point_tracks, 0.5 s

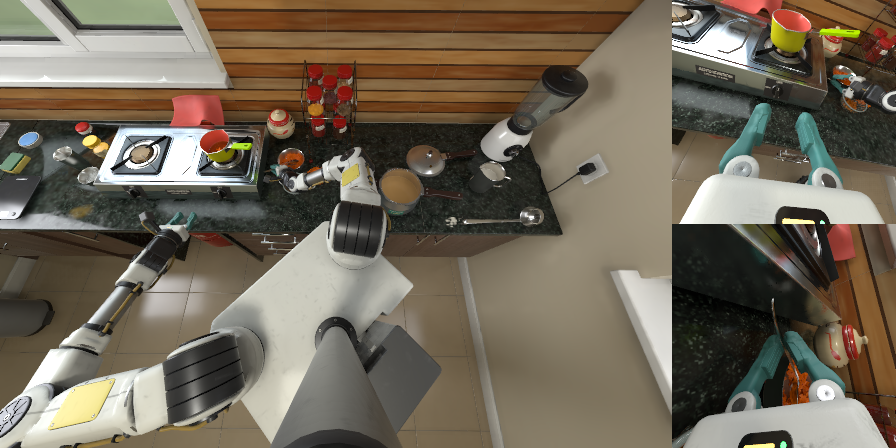R -277 -248 1007, -66 -47 58, -6 -74 -67, 2. L -493 -23 736, 0 -67 74, 100 1 0, 29. Camera 913, 0 -36 -93
0: (287.8, 177.3, 0.937)
1: (274.0, 170.1, 1.014)
2: (272.8, 165.7, 1.000)
10: (164.0, 242.8, 0.647)
11: (192.4, 216.0, 0.736)
12: (177.5, 215.9, 0.736)

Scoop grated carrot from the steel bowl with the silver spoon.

0: (288.9, 177.2, 0.942)
1: (275.8, 169.6, 1.020)
2: (274.5, 165.6, 1.007)
10: (164.1, 242.6, 0.647)
11: (192.5, 215.9, 0.736)
12: (177.6, 215.8, 0.736)
